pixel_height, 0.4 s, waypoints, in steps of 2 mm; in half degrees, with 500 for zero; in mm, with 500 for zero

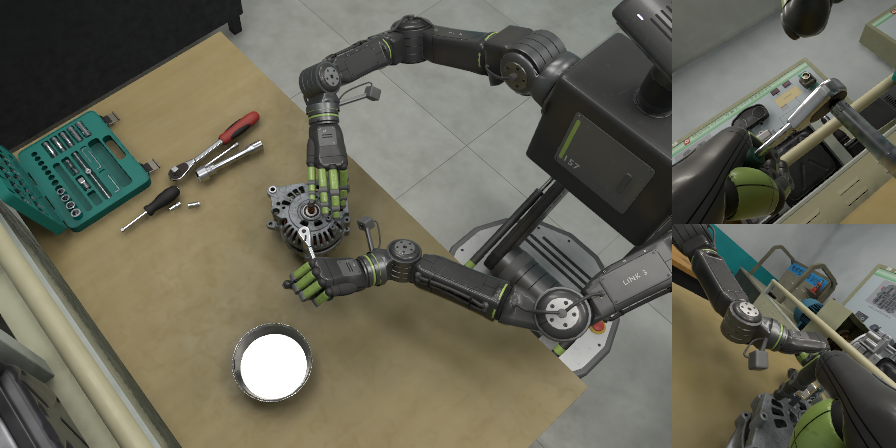R -5 1094 658, 4 89 -46, 10 -46 -88, 96, tips 17 -31 114, 22 72 129, 4 133 117, -16 136 106, -38 125 83. L -94 1088 440, -81 45 -37, 44 89 11, 0, tips 24 -67 106, 21 -45 62, 6 -40 64, -10 -39 62, -18 -34 50. Camera 1968, -1 88 47, 100 1 0

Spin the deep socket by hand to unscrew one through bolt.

R337193437500500501500t499499500i500502499m500500500r500500500l499500499 L289294438504500501500t502483485i499505499m500500500r499498497l502497499
